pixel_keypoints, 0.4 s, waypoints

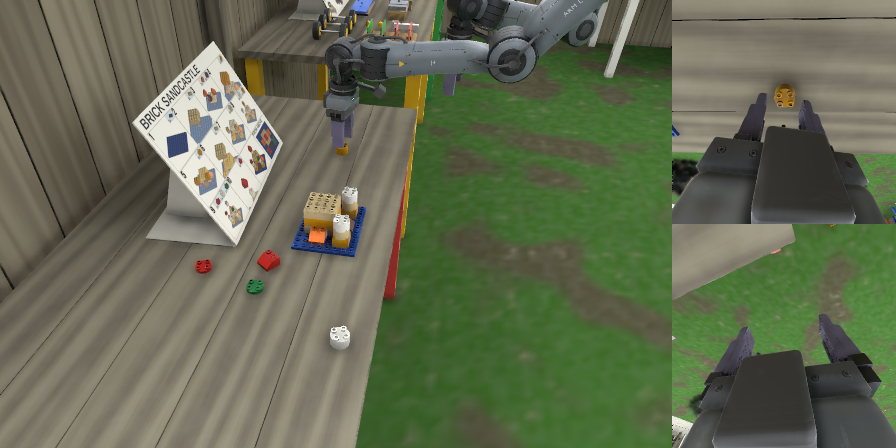R 319 -385 1379, 0 79 62, 37 -57 73, 94. L 17 -219 1272, 0 79 61, 39 -57 73, 47. Base. Camera 660, 0 -79 -62

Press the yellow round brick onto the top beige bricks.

R621223500610301500619278500 L506303502511361502501379502 B500500500
